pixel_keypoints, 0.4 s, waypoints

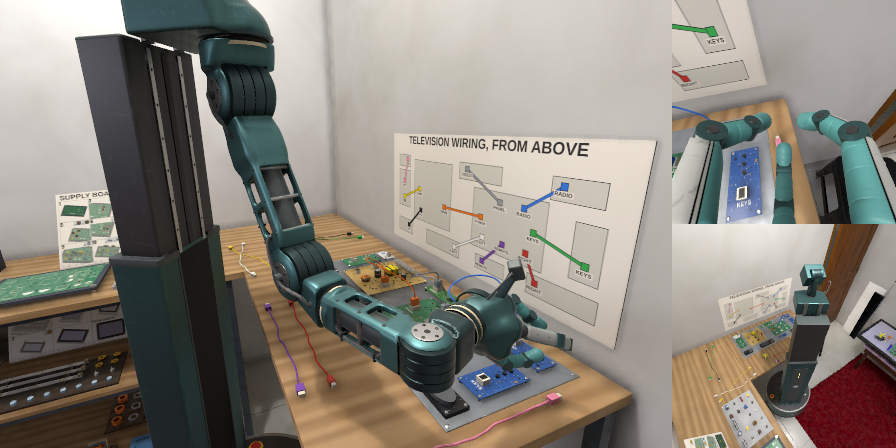R 322 180 544, 90 31 30, -3 75 -67, 34, tips 0 -25 152, 22 13 152, -22 13 152. Base. Camera 1294, -5 -96 -28

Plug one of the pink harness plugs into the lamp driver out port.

R648647520702656511699702552t500499500i500501501m499500501 B500500500
